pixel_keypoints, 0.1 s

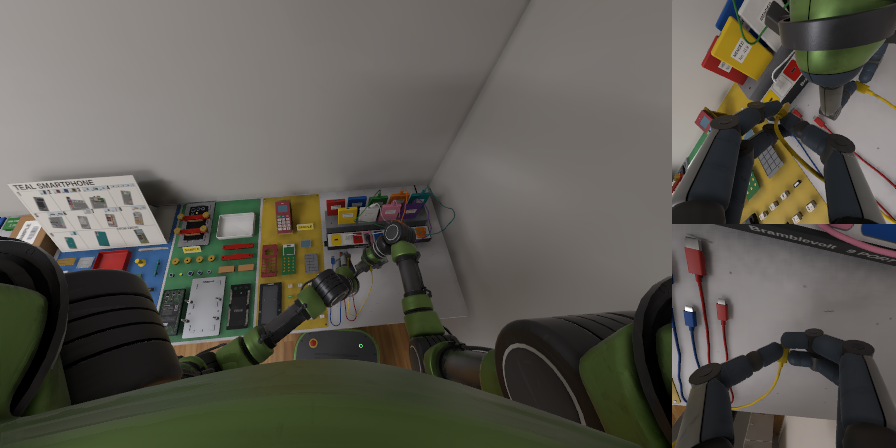R 131 161 947, 0 46 89, 93 -32 16, 0, tips 0 -9 129, 12 6 129, -12 10 131. L 41 128 862, 7 -41 91, 59 76 29, 0, tips 0 4 142, 12 -10 146, -12 6 142. Base. Head 3 62. Camera 953, 0 -47 -88

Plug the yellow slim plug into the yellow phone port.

R537547497531563498534562496t500502499i500500500m500496498 L509558501508543509505536512t500470478i500530482m500518487 B500500500 E500500
